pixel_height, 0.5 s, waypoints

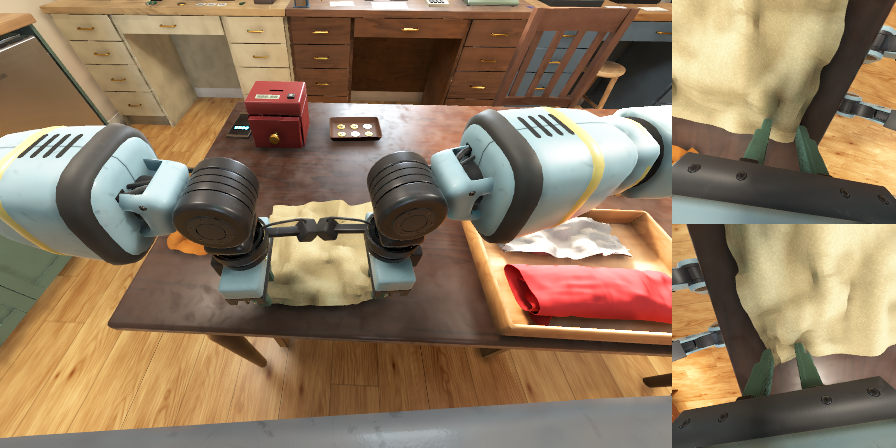R 69 397 184, -1 100 0, -6 0 100, 29. L -118 397 174, 0 100 0, 5 0 -100, 33. Base. Head -3 52. Camera 423, 0 79 62, 100 0 0

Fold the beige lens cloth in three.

R373258047500500500507 L267264047500500500503
